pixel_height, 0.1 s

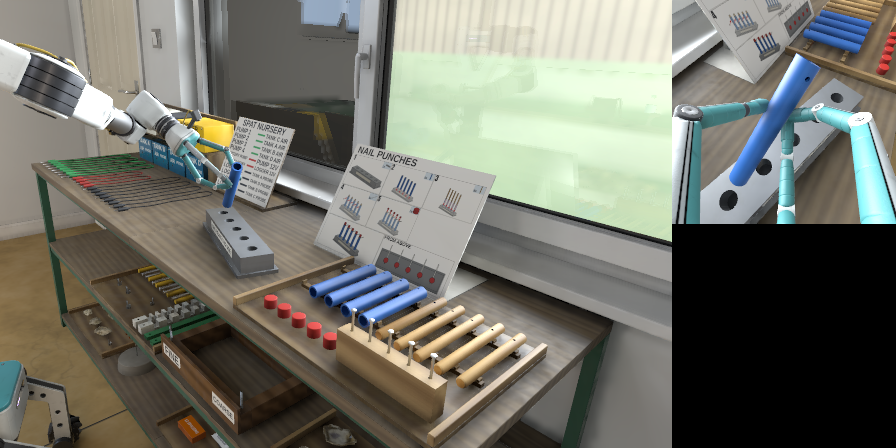R -257 339 1216, 78 57 -26, -54 41 -73, 15, tips 0 -25 199, 5 7 195, -4 7 195. Base. Camera 509, 1 34 94, 100 -4 0

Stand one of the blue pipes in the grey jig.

R229174181480486495506t500538485i492475492m507473491 B500500500
